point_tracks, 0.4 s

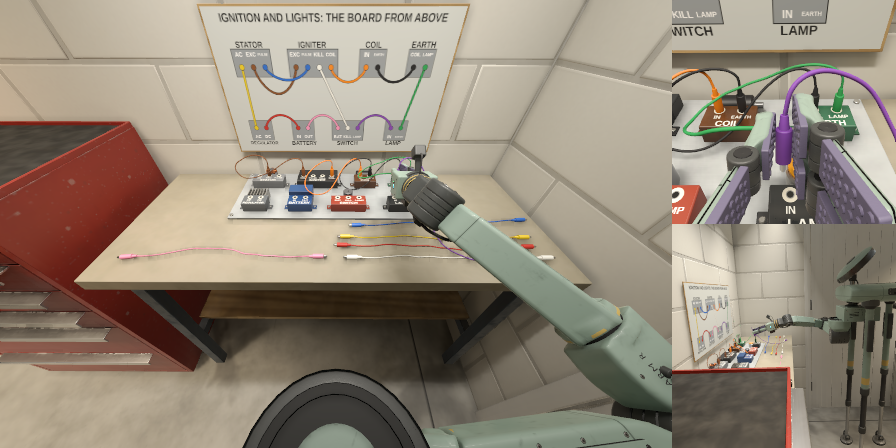R 171 -138 607, 0 -43 90, 100 1 0, 11. Base. Head 0 43. Camera 440, 0 -73 -68
0: (411.6, 184.0, 0.499)
1: (392.4, 171.9, 0.607)
2: (403.8, 172.1, 0.608)
base: (0.000, 0.000, 0.000)
head: (0.001, 0.750)

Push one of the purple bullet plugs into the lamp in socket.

0: (409.4, 196.0, 0.531)
1: (392.3, 182.1, 0.638)
2: (402.2, 182.1, 0.638)
